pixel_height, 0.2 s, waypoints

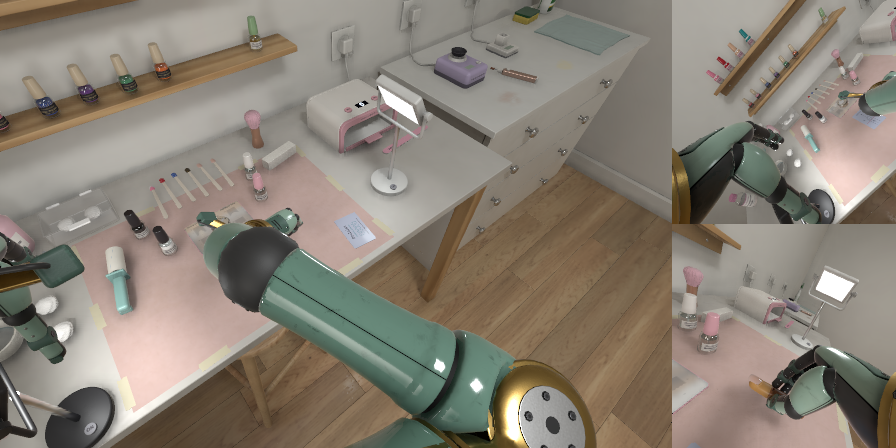R -105 545 426, -11 91 39, 76 -18 63, 9, tips 13 27 105, 18 48 106, 3 50 106. L -258 285 139, 0 100 0, 62 0 -79, 81, tips 13 10 103, 18 -89 104, 3 -89 105. Camera 591, 0 77 63, 100 0 0

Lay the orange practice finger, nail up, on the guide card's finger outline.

R262247043500503501491t500508498i499495499m500497499 L040306306500500500500
